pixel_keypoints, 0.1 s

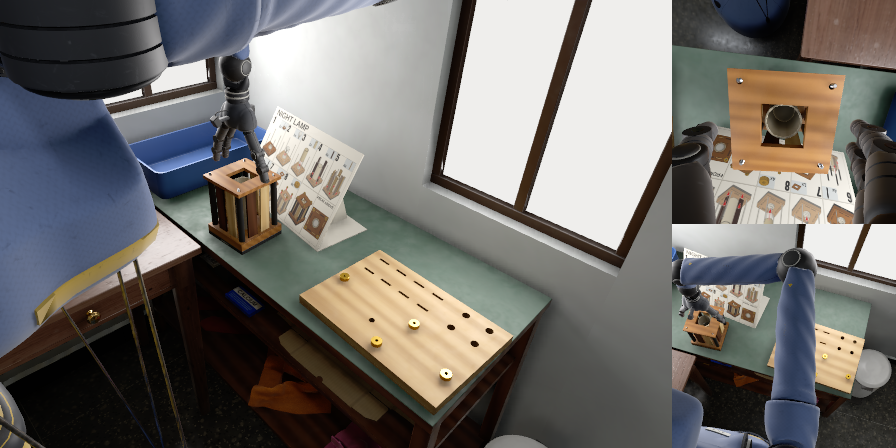R -254 -163 1321, -5 83 56, -75 -40 53, 152, tips 0 -92 177, 15 90 178, -15 90 179. Camera 1611, 5 -83 -56

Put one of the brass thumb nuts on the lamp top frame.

R404340493t500504500i500496500m500496500
